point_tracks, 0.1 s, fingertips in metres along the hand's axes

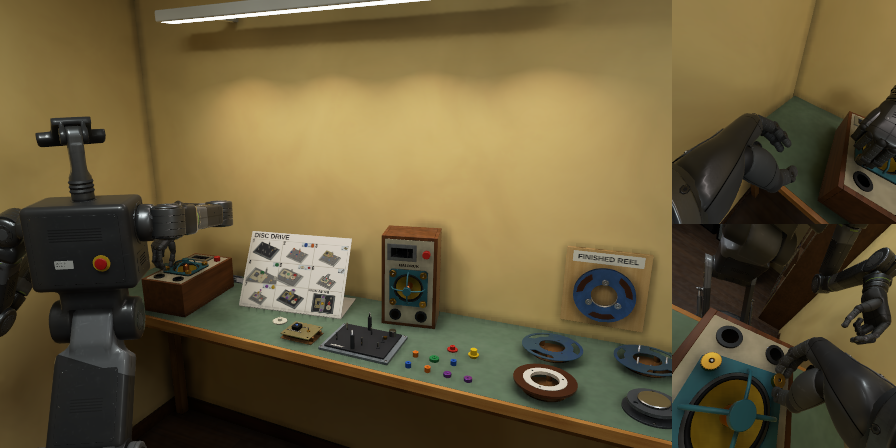R -667 163 2040, 2 96 26, -60 22 -77, 20, tips 15 29 124, 24 64 125, 7 64 125, -10 40 66, -21 39 60. L -875 127 1947, 66 59 47, 42 23 -88, 29, tips 15 -25 124, 24 -68 125, 6 -69 126, -10 -40 66, -21 -39 60. Base. Camera 836, -2 -96 -26
0: (162.3, 235.2, 2.008)
1: (169.7, 263.0, 2.055)
2: (161.1, 265.8, 2.025)
3 thumb: (0.015, 0.029, 0.124)
4 index: (0.024, 0.064, 0.125)
5 middle: (0.007, 0.064, 0.125)
6 ring: (-0.010, 0.040, 0.066)
7 little: (-0.021, 0.039, 0.060)
10: (73.4, 238.3, 1.891)
11: (102.1, 258.7, 1.926)
12: (101.8, 254.9, 1.969)
13 thumb: (0.015, -0.025, 0.124)
14 index: (0.024, -0.068, 0.125)
15 middle: (0.006, -0.069, 0.126)
16 ring: (-0.010, -0.040, 0.066)
17 little: (-0.021, -0.039, 0.060)
base: (0.000, 0.000, 0.000)

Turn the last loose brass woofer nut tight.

0: (162.4, 235.7, 2.008)
1: (169.4, 263.7, 2.053)
2: (162.1, 266.2, 2.027)
3 thumb: (0.015, 0.033, 0.124)
4 index: (0.023, 0.064, 0.125)
5 middle: (0.007, 0.059, 0.125)
10: (73.5, 238.3, 1.891)
11: (102.3, 258.6, 1.925)
12: (101.9, 254.9, 1.968)
13 thumb: (0.015, -0.024, 0.124)
